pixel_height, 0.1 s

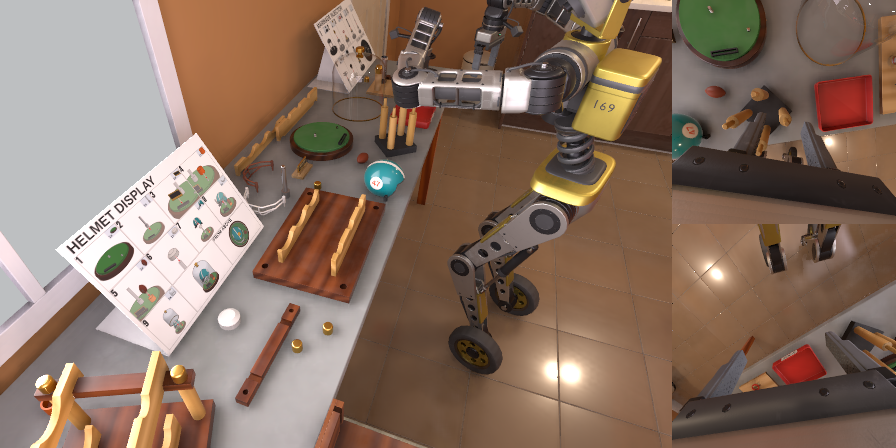R 478 534 1345, 0 100 0, -66 0 -75, 110. L 221 573 1308, -20 96 17, 66 0 75, 50. Base. Camera 785, 0 67 74, 100 0 0

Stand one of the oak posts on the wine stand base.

R482066250 L404085202500500500500
